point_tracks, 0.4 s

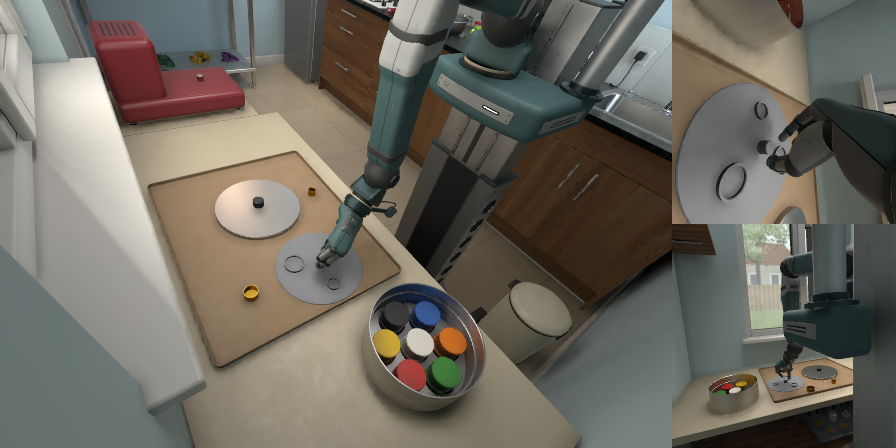R -32 75 734, -56 49 67, -25 68 -69, 16, tips 15 25 124, 15 68 125, 7 43 74. Base. Camera 626, 14 -69 -71
0: (351.5, 231.0, 0.653)
1: (323.6, 249.1, 0.746)
2: (319.4, 260.4, 0.722)
3: (0.015, 0.025, 0.124)
4: (0.015, 0.068, 0.125)
5: (0.007, 0.043, 0.074)
base: (0.000, 0.000, 0.000)

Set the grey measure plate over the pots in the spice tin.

0: (349.3, 238.4, 0.670)
1: (322.2, 255.3, 0.763)
2: (318.1, 266.4, 0.738)
4: (0.015, 0.068, 0.126)
